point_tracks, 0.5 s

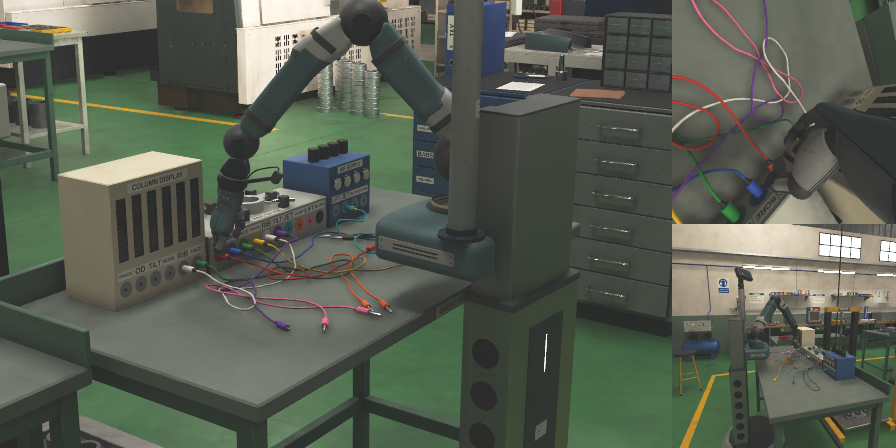R -228 43 2286, 4 62 78, -45 71 -54, 13, tips 17 27 107, 17 67 108, 6 43 74. Base. Camera 767, 0 -96 -28
0: (223.8, 207.8, 2.193)
1: (234.3, 237.4, 2.295)
2: (226.6, 248.3, 2.277)
3: (0.017, 0.027, 0.107)
4: (0.017, 0.067, 0.108)
5: (0.006, 0.043, 0.074)
base: (0.000, 0.000, 0.000)

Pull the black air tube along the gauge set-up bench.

0: (228.6, 203.5, 2.183)
1: (238.8, 233.7, 2.285)
2: (231.2, 244.5, 2.267)
4: (0.017, 0.066, 0.108)
5: (0.006, 0.043, 0.073)
